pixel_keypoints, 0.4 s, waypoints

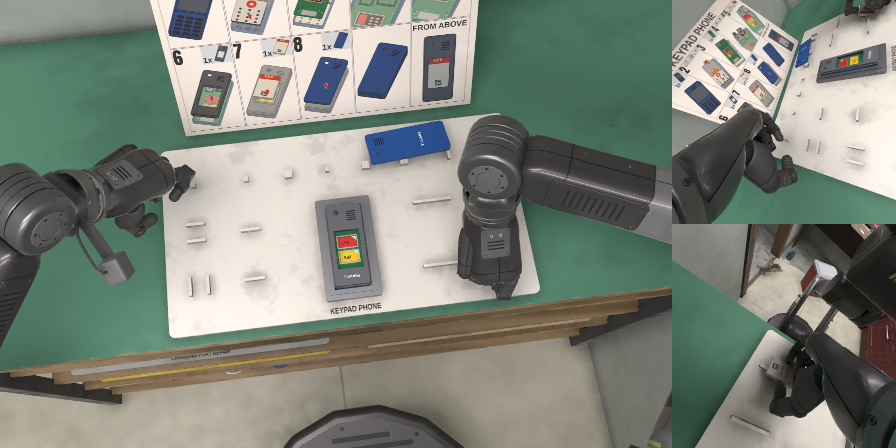R 212 42 910, 6 6 100, 12 99 -7, 23, tips 16 20 106, 17 73 108, 6 44 74, -10 40 66, -21 39 60. L -220 -19 854, 0 31 95, -67 70 -22, 13, tips 18 -27 107, 17 -67 108, 7 -43 74, -10 -40 66, -21 -39 59. Base. Camera 892, -1 -30 -95

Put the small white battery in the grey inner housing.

R670541500651525500655562501t501505500i500492500m500500500r500500500l500500500 L302424500318492499339461501t500500500i500500500m500500500r500500500l500499500 B500500500
